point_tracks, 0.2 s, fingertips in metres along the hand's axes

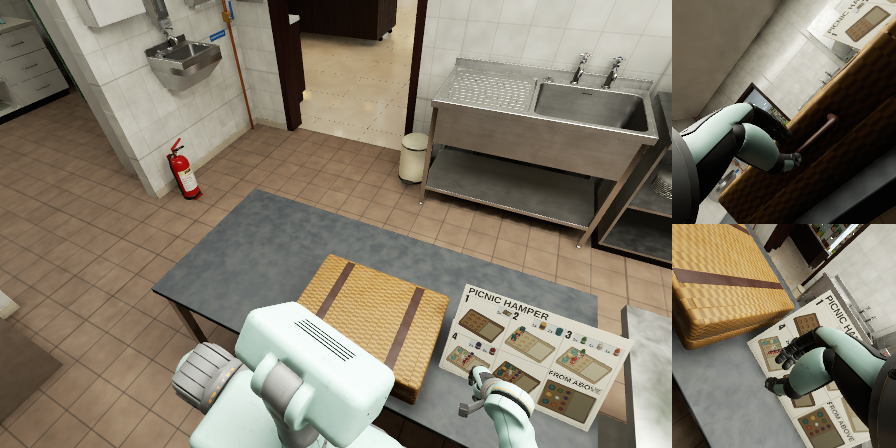R 346 415 889, 4 71 70, 13 -70 71, 22, tips 13 22 104, 18 56 105, 3 57 105. L -7 427 1046, 35 7 93, -30 95 4, 23, tips 13 -22 104, 17 -57 105, 3 -58 106. Base. Camera 1944, -5 -71 -70
0: (485.5, 368.1, 0.805)
1: (474.6, 397.5, 0.874)
2: (472.1, 380.1, 0.904)
3 thumb: (0.013, 0.022, 0.104)
4 index: (0.018, 0.056, 0.105)
5 middle: (0.003, 0.057, 0.105)
10: (316.5, 382.1, 0.934)
11: (330.6, 374.7, 1.047)
12: (334.9, 361.2, 1.045)
13 thumb: (0.013, -0.022, 0.104)
14 index: (0.017, -0.057, 0.105)
15 middle: (0.003, -0.058, 0.106)
base: (0.000, 0.000, 0.000)

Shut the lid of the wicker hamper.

0: (485.4, 368.0, 0.806)
1: (474.6, 397.5, 0.874)
2: (472.1, 379.9, 0.904)
3 thumb: (0.013, 0.021, 0.104)
4 index: (0.018, 0.057, 0.105)
5 middle: (0.004, 0.057, 0.105)
10: (312.9, 378.5, 0.924)
11: (327.7, 371.1, 1.037)
12: (332.0, 357.6, 1.035)
13 thumb: (0.013, -0.023, 0.105)
15 middle: (0.003, -0.057, 0.105)
